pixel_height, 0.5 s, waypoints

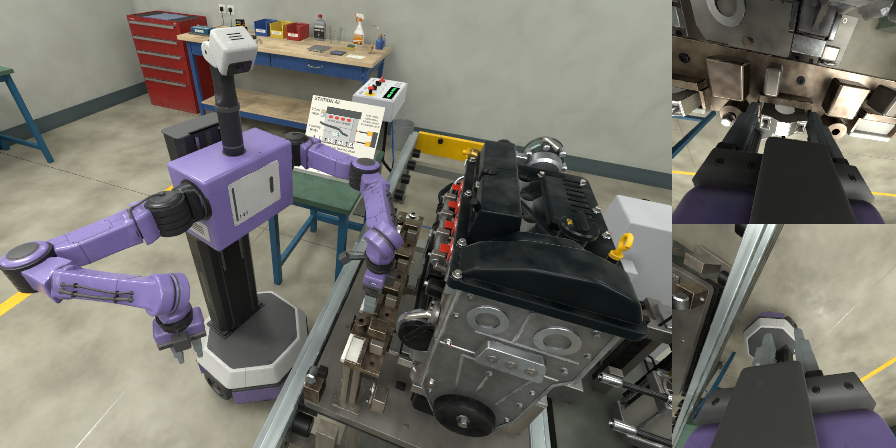R -302 745 441, 0 100 1, -92 0 -40, 30. L 135 732 607, 0 100 0, -35 0 -94, 70. Base. Camera 920, 3 62 78, 100 -5 0

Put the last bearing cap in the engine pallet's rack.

R189352175 L375284234 B500500500
